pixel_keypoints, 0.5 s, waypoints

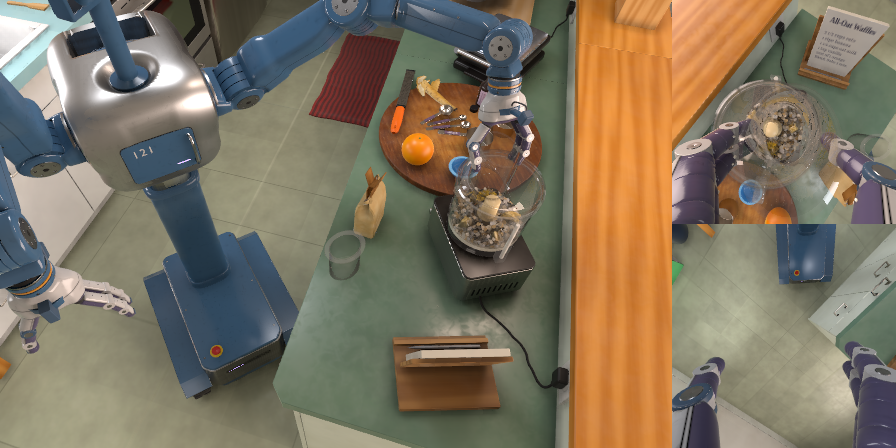R -409 161 772, 0 58 82, 88 -38 28, 126, tips 0 -75 146, 12 74 147, -12 74 147. L 335 -132 996, 12 82 56, -96 24 -15, 70, tips 0 49 145, 12 -37 146, -12 -38 146. Camera 1101, 0 -58 -81

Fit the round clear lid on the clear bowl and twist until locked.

R209594501197677500291617500 L665317503642405505676397499t500465493i500528492m500530492
